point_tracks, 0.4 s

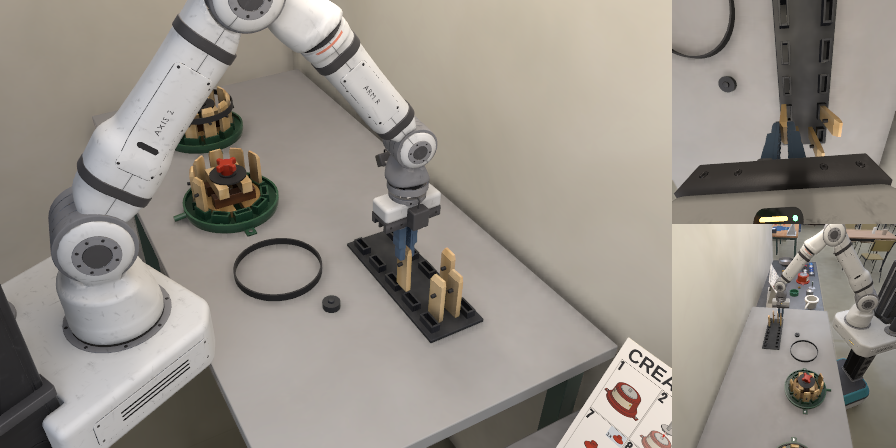R 123 48 1213, 2 80 60, 88 -31 37, 8. Base. Camera 896, -2 -80 -60
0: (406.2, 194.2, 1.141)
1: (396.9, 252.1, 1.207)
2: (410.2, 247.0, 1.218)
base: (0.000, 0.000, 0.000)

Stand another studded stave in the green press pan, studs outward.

0: (357.8, 167.4, 1.175)
1: (353.7, 225.3, 1.241)
2: (362.1, 220.8, 1.252)
